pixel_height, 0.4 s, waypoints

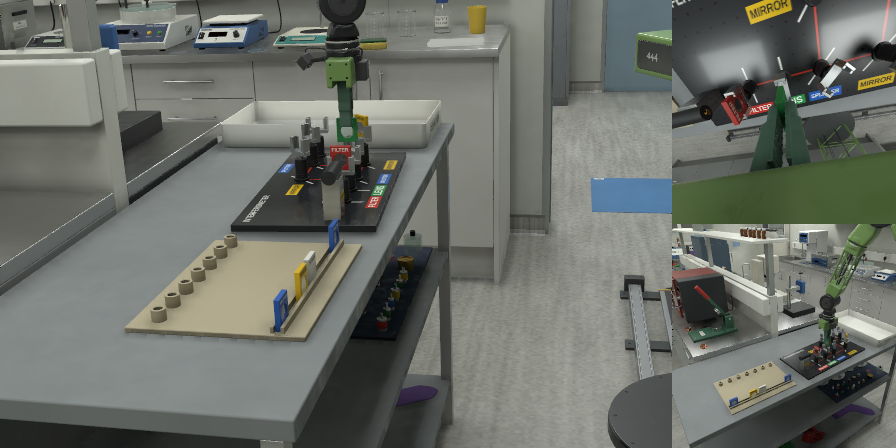R -1 407 1780, 0 100 0, 18 0 98, 7. Base. Camera 546, -2 32 95, 100 6 0

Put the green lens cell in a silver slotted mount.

R346134126500500499493
